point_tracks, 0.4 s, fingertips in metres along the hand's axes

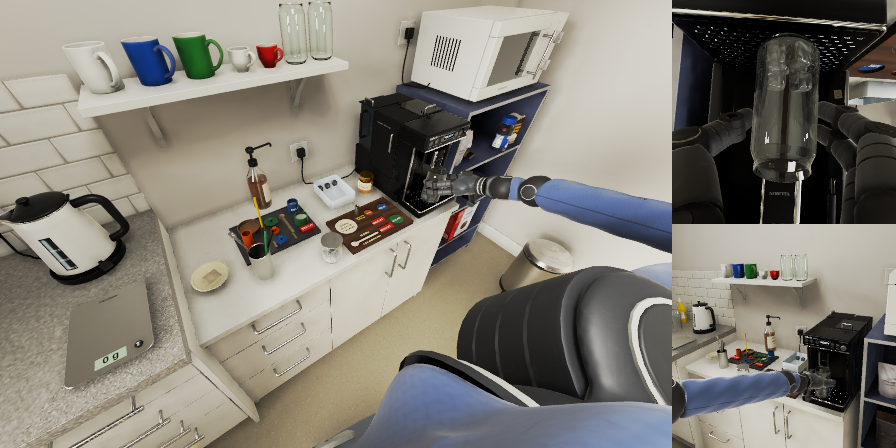R 402 -169 1054, -50 -21 84, -83 38 -40, 69, tips 0 -46 176, 15 46 178, -15 45 178. Base. Head -34 44. Camera 743, -1 -72 -69
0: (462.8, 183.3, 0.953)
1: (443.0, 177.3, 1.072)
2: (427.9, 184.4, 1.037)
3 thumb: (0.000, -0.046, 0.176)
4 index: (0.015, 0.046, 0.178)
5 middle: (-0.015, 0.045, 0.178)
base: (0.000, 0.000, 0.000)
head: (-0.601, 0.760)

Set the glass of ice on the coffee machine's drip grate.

0: (457.3, 179.9, 0.970)
1: (437.3, 174.9, 1.085)
2: (424.7, 180.6, 1.056)
3 thumb: (0.000, -0.023, 0.172)
4 index: (0.015, 0.026, 0.175)
5 middle: (-0.015, 0.028, 0.175)
head: (-0.600, 0.759)
